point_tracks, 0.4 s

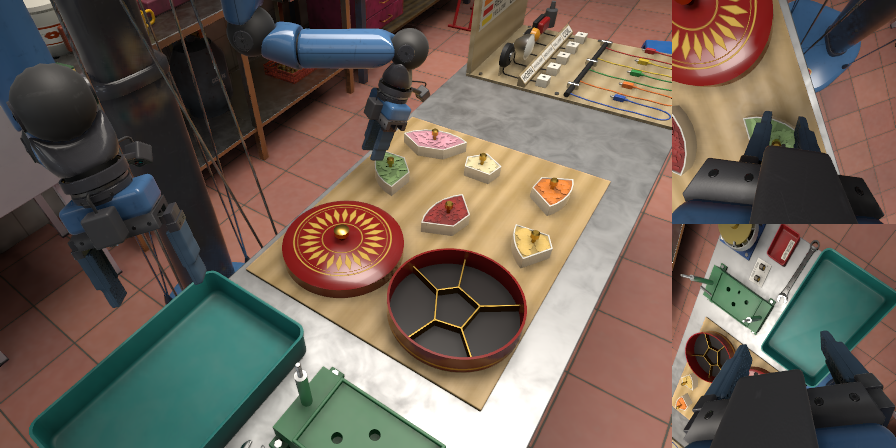R -214 69 595, 28 84 46, -96 27 9, 94. L 81 -161 1084, -26 78 57, -40 -62 67, 32. Camera 747, -8 -71 -70
0: (105.1, 193.0, 0.539)
1: (199.6, 268.0, 0.589)
2: (110.9, 293.2, 0.600)
10: (390.4, 97.8, 1.016)
11: (367.2, 142.6, 1.102)
12: (377.9, 155.2, 1.066)

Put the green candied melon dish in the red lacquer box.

0: (105.2, 193.0, 0.539)
1: (199.7, 268.0, 0.589)
2: (111.0, 293.2, 0.600)
10: (390.3, 101.0, 1.020)
11: (367.1, 145.3, 1.106)
12: (377.9, 157.9, 1.071)
